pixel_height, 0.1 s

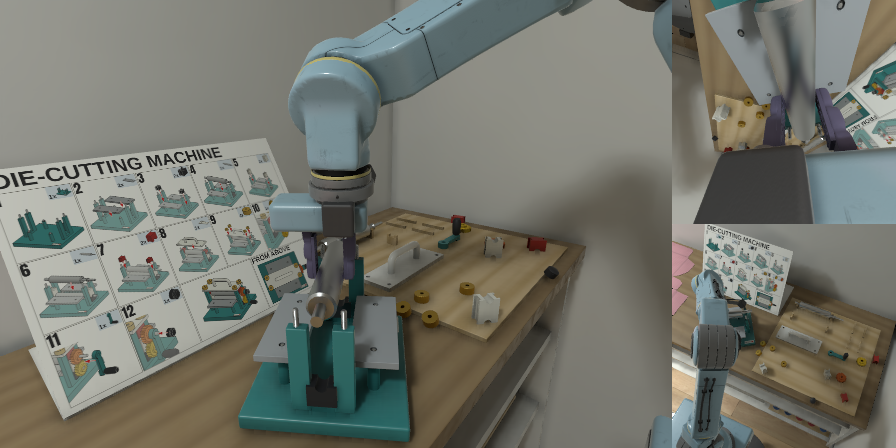R 4 191 409, 1 100 9, -99 0 12, 31. Base. Camera 336, -1 32 95, 100 3 0

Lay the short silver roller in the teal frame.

R343264149500500501492 B500500500
